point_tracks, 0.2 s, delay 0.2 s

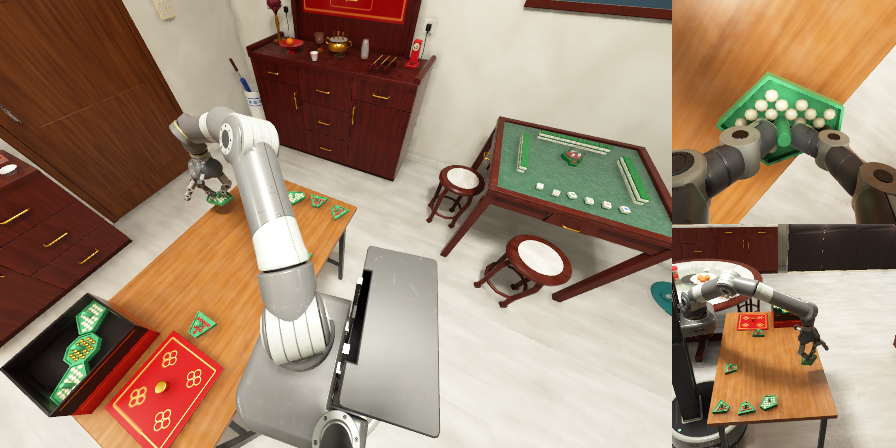R -500 -134 942, -10 60 80, -99 3 -15, 7, tips 0 -17 176, 30 107 170, 0 14 178, -30 107 171. Base. Head -76 53. Camera 812, 0 -60 -80
0: (205.9, 168.6, 0.847)
1: (219.5, 191.1, 0.944)
2: (212.7, 191.2, 0.940)
3: (0.000, -0.017, 0.176)
4: (0.030, 0.107, 0.170)
5: (0.000, 0.014, 0.178)
6: (-0.030, 0.107, 0.171)
base: (0.000, 0.000, 0.000)
head: (-1.321, 0.929)

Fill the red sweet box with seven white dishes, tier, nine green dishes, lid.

0: (181.1, 172.7, 0.746)
1: (198.2, 197.5, 0.843)
2: (192.3, 197.8, 0.839)
3: (0.000, -0.006, 0.171)
4: (0.030, 0.097, 0.175)
5: (0.000, -0.005, 0.170)
6: (-0.030, 0.099, 0.174)
